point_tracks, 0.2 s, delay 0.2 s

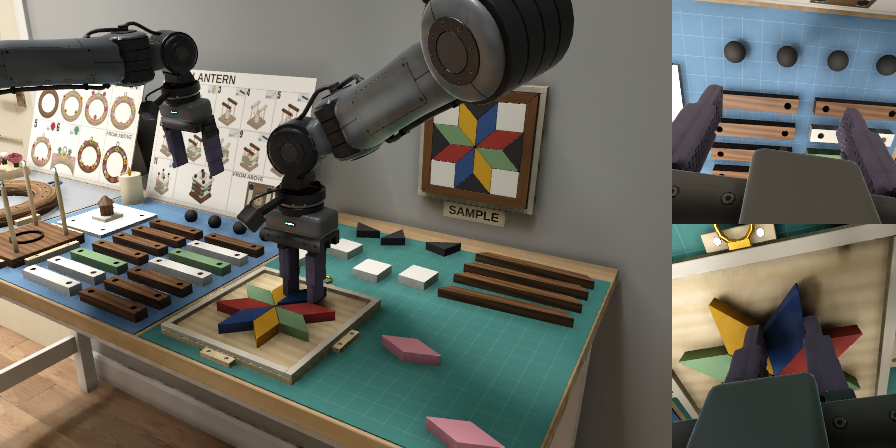R -47 93 838, 1 94 35, 85 18 -50, 32. L -263 -116 1106, 10 88 47, 79 22 -58, 94. Base. Camera 1219, -1 -94 -35
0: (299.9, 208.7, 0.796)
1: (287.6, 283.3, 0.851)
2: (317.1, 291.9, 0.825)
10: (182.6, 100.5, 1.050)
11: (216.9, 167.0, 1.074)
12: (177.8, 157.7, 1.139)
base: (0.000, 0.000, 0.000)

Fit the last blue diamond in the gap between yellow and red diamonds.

0: (299.6, 208.8, 0.796)
1: (283.2, 282.1, 0.855)
2: (321.2, 293.2, 0.821)
10: (182.7, 100.4, 1.050)
11: (216.9, 166.9, 1.074)
12: (177.8, 157.6, 1.139)
